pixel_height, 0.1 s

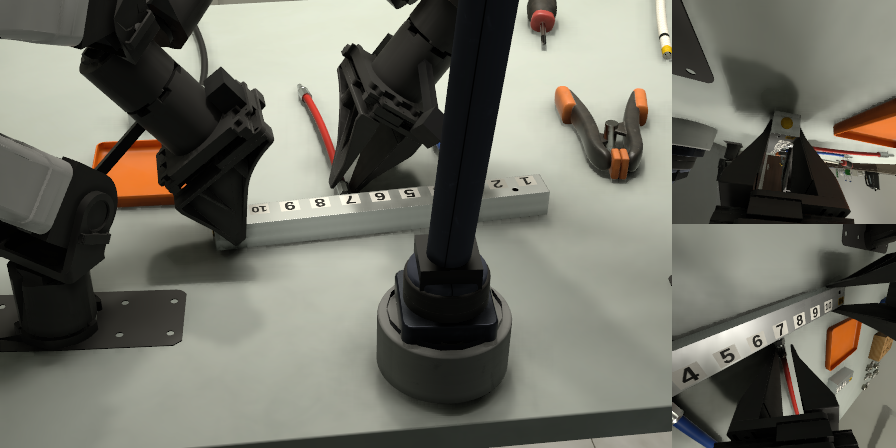R 5 554 856, -59 80 -9, -79 -60 -15, 18. L -97 561 800, 61 78 11, -17 0 99, 30. Camera 578, 0 58 82, 100 1 0

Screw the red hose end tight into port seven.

R350185020495500527500 L230222017500500500490
